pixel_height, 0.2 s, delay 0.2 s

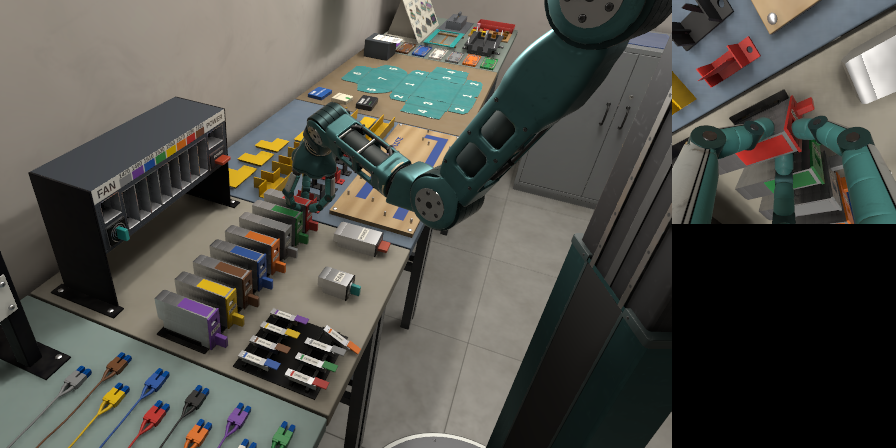R -25 611 934, -13 99 5, 12 7 -99, 23, tips 0 -20 152, 15 9 152, -19 11 152. Base. Camera 684, 4 58 82, 100 -7 0

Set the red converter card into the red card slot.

R305193098500500500485t500520490i479488487m524486486 B500500500
